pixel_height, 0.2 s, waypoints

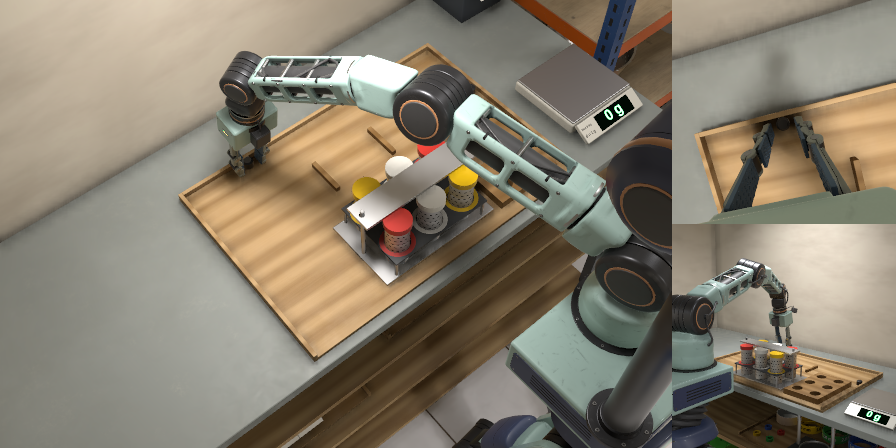R -232 1251 1002, -12 98 16, 79 -1 62, 38. Base. Camera 1286, -4 83 56, 100 5 0

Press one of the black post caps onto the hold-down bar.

R249160034500500500500 B500500500
